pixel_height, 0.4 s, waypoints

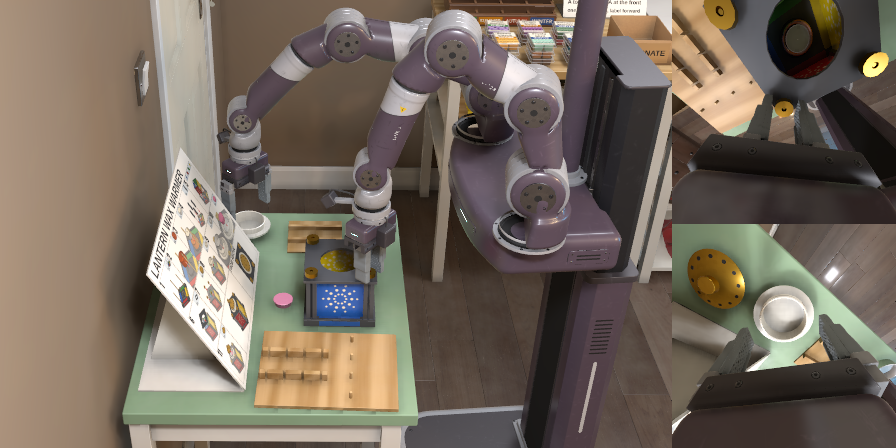R -179 1143 1755, 0 100 0, 68 0 73, 92. L 78 1082 1440, 1 100 0, 64 -1 76, 33. Base. Camera 1213, 1 56 83, 100 -1 0

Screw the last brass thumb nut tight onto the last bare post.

R246204070 L369269131500501500485 B500500501
